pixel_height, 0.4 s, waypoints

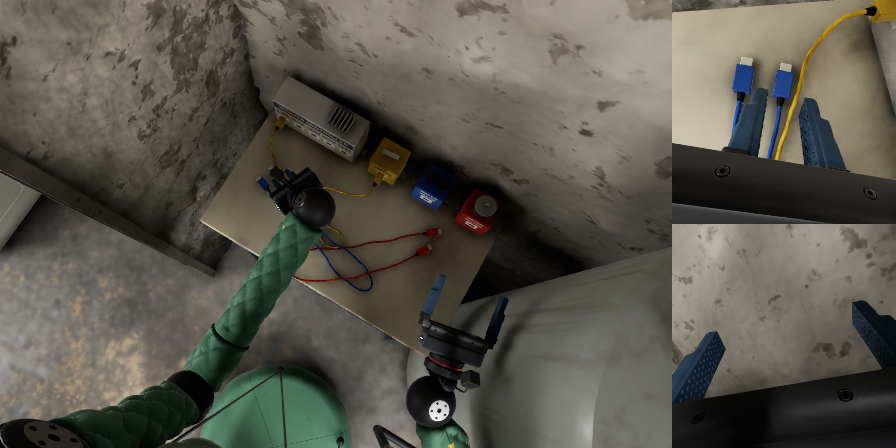R 245 1008 81, 34 -21 92, 93 17 -31, 110. L -125 1326 381, -41 75 52, 79 0 61, 29. Base. Camera 1380, 0 98 20, 100 0 0

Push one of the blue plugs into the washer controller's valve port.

R470291372 L269172039500498499499 B500500500
